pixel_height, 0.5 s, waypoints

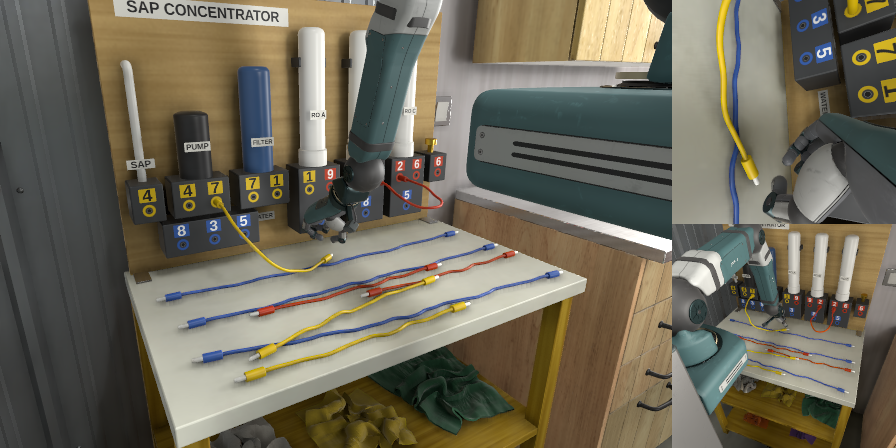R -15 356 943, 20 86 46, -92 0 40, 8, tips 17 31 106, 18 64 108, 7 44 74. Camera 404, 0 32 95, 100 -1 0

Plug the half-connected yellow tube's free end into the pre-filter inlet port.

R325256009497502501501t500500501i499500501m500500499
